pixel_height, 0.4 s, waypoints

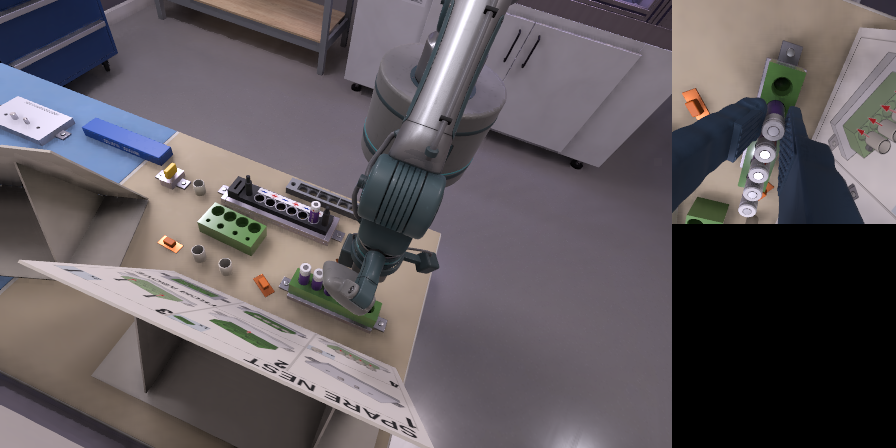R 112 529 260, 0 100 0, -36 0 -93, 17. Base. Camera 605, 11 79 61, 99 -14 0

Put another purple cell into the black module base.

R362277118500501500493 B500500500
